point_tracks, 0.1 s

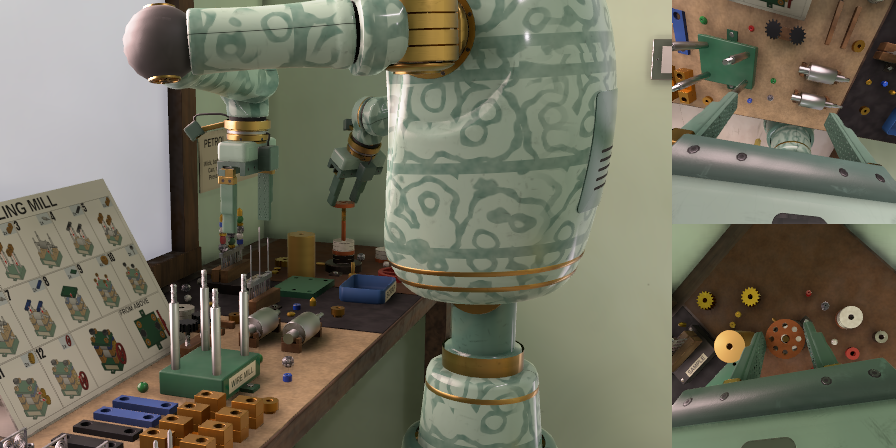R 16 -56 2067, -30 78 56, 81 -11 58, 48. L -135 -9 1484, -2 98 18, 35 -16 92, 110. Base. Camera 491, 1 -98 -19
0: (360.0, 151.0, 2.000)
1: (329.6, 198.5, 2.047)
2: (355.2, 195.4, 2.087)
10: (246.8, 139.2, 1.462)
11: (264.7, 210.9, 1.544)
12: (227.5, 224.5, 1.424)
base: (0.000, 0.000, 0.000)

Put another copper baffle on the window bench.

0: (362.5, 140.2, 2.002)
1: (333.3, 187.8, 2.051)
2: (356.6, 185.2, 2.087)
10: (246.7, 139.2, 1.462)
11: (264.7, 210.9, 1.544)
12: (227.4, 224.5, 1.424)
